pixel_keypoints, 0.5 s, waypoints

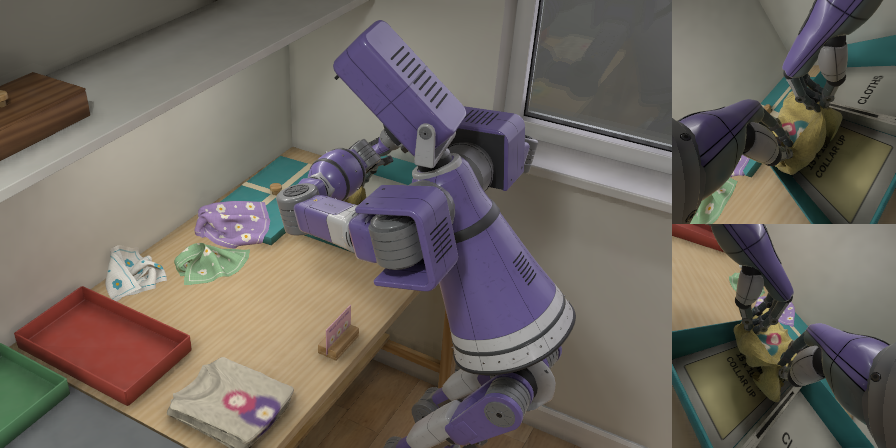R 76 -112 2256, -6 83 55, -99 -10 3, 0, tips 15 52 121, 21 63 125, 4 52 123, -12 55 121. L 14 -66 2187, -4 80 60, 54 52 -66, 0, tips 17 -44 124, 23 -57 125, 5 -54 126, -13 -50 122. Base. Camera 1281, 0 -83 -55

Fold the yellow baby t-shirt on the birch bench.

R537394497540451497533451498t503522487i499481493m500497498r500500500 L515416500516478497512472498t502470484i497517492m500511494r500499499
